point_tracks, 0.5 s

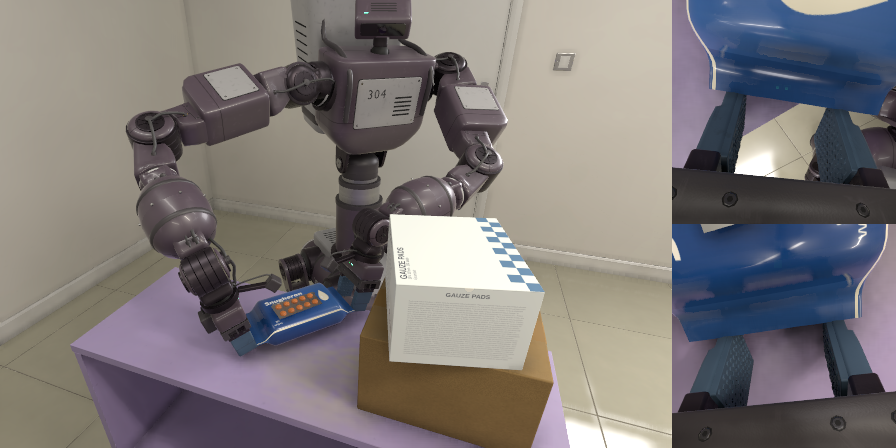R -187 222 766, 23 81 54, 47 39 -79, 52. L 35 167 872, -25 92 29, -48 -38 79, 52. Camera 559, 0 -90 -44
0: (216.3, 292.3, 0.701)
1: (235.5, 324.2, 0.795)
2: (245.8, 347.0, 0.738)
10: (365.1, 249.1, 0.837)
11: (342.6, 289.0, 0.900)
12: (358.9, 305.8, 0.843)

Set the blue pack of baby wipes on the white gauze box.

0: (217.8, 288.0, 0.698)
1: (237.4, 320.1, 0.792)
2: (247.9, 342.8, 0.735)
10: (364.1, 244.7, 0.833)
11: (341.2, 285.2, 0.895)
12: (357.6, 301.9, 0.838)
